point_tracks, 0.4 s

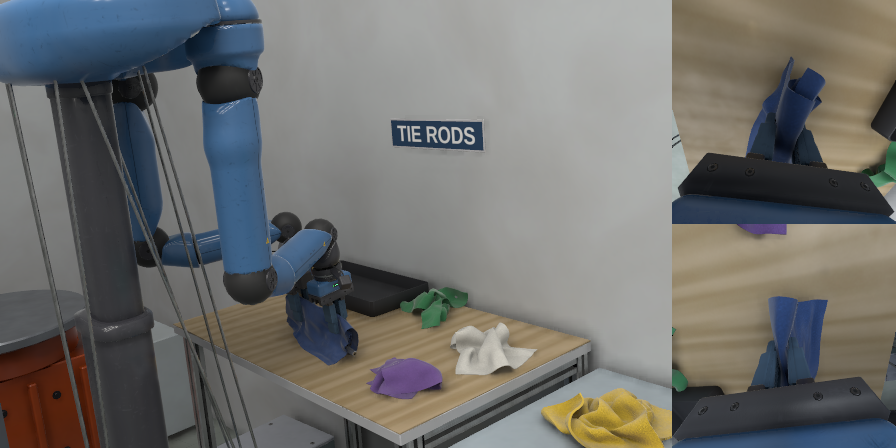R 5 235 1807, 18 94 28, -78 31 -54, 15. L -78 219 1916, 18 94 28, 78 -31 54, 25. Base. Camera 1544, -9 -97 -22
0: (327.3, 276.8, 1.773)
1: (342.9, 321.8, 1.816)
2: (331.0, 327.7, 1.797)
10: (293.5, 266.9, 1.883)
11: (310.5, 308.9, 1.928)
12: (295.6, 315.7, 1.904)
base: (0.000, 0.000, 0.000)

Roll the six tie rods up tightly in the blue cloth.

0: (330.3, 270.0, 1.777)
1: (348.0, 313.4, 1.823)
2: (338.0, 319.3, 1.807)
10: (296.1, 260.8, 1.886)
11: (315.1, 301.1, 1.935)
12: (302.5, 308.1, 1.914)
